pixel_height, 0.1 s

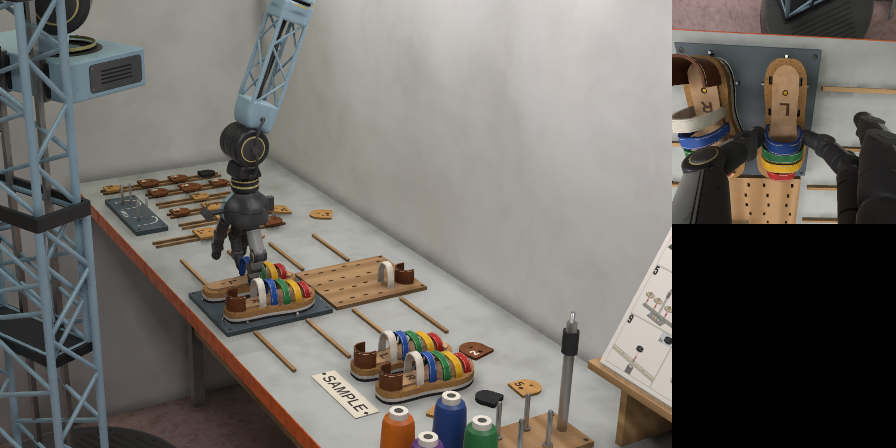R -187 947 2164, -1 100 1, -47 -1 88, 43, tips 0 -35 175, 30 99 175, 0 31 177, -30 95 176. Base. Camera 1020, 0 36 93, 100 -1 0

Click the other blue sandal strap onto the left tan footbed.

R246268065500500500485t500535486i500500500m500451475r500500499 B500500500
